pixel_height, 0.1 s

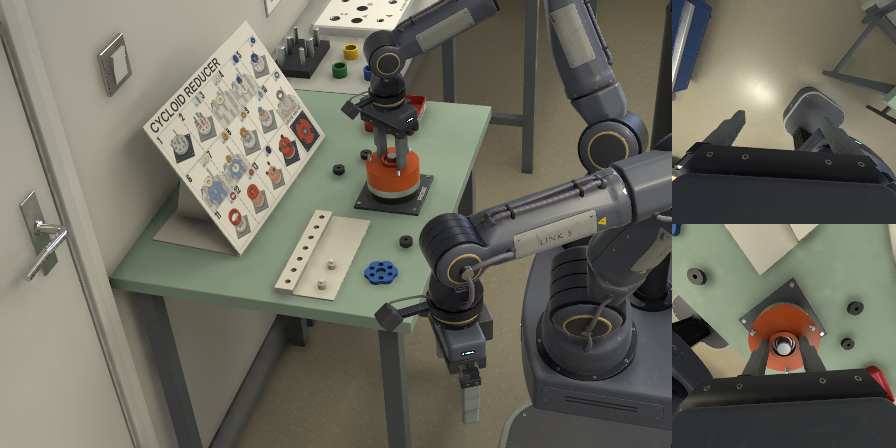R 7 1098 1631, 0 100 0, -67 0 74, 43. L 69 986 928, 0 100 0, -19 0 98, 110. Base. Camera 1186, -6 61 79, 100 9 0

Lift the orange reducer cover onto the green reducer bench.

R391153095500500500490 L456380200500500500500 B500500500
